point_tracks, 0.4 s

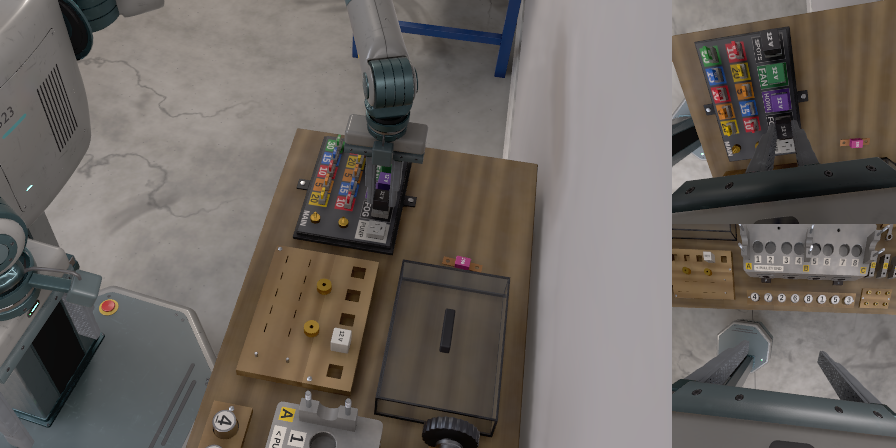R -304 169 856, 0 64 77, -32 73 -60, 128. L 81 -49 1393, 0 63 77, 98 16 -13, 27. Camera 1085, 0 -64 -77
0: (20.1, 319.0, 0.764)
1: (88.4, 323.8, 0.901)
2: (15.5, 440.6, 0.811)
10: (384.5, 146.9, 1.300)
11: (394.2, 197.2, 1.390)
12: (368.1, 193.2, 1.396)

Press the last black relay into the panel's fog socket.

0: (21.3, 319.3, 0.764)
1: (89.2, 324.0, 0.901)
2: (16.4, 440.8, 0.812)
10: (384.4, 153.5, 1.312)
11: (386.6, 201.8, 1.404)
12: (375.2, 200.0, 1.406)
